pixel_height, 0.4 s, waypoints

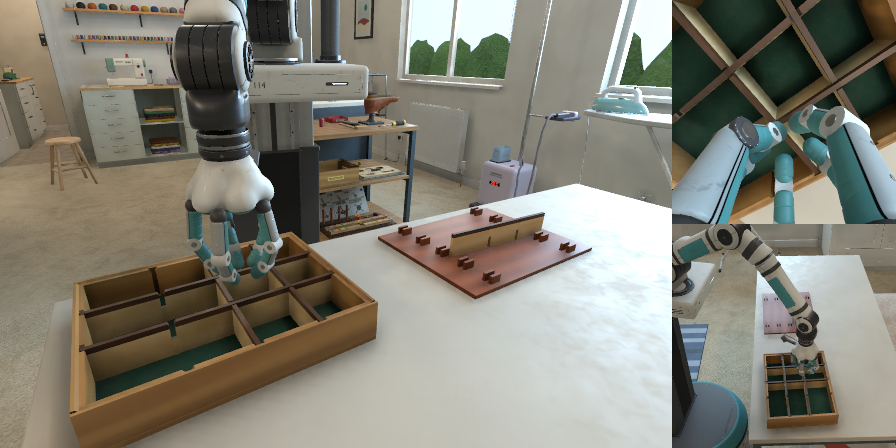R -129 254 460, 1 100 3, 51 2 -86, 26, tips 0 -10 146, 20 -6 147, 15 21 147, -16 21 147, -19 -6 147. Base. Camera 366, 0 39 92, 100 0 0

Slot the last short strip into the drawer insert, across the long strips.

R338237113499502500499t500500500i500500500m500500500r500501500l499500500 B500500500
